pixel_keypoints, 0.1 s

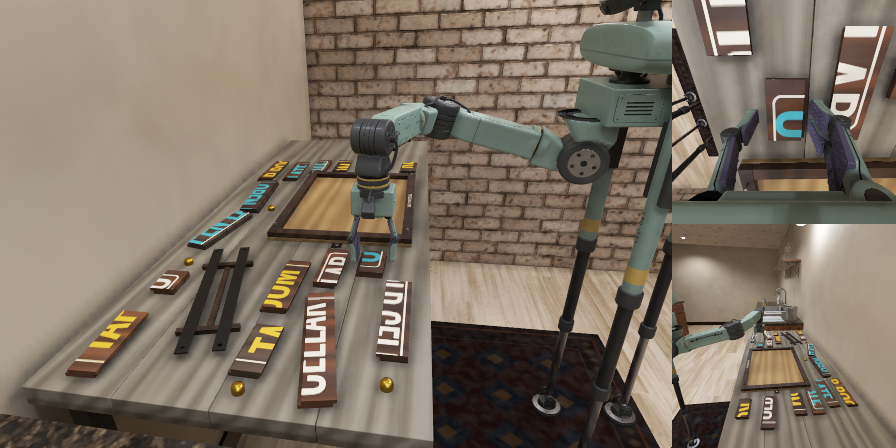R 80 60 909, 4 91 42, -98 -5 21, 64. Base. Camera 479, -4 -90 -42

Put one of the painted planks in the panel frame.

R536468504556548504517544504
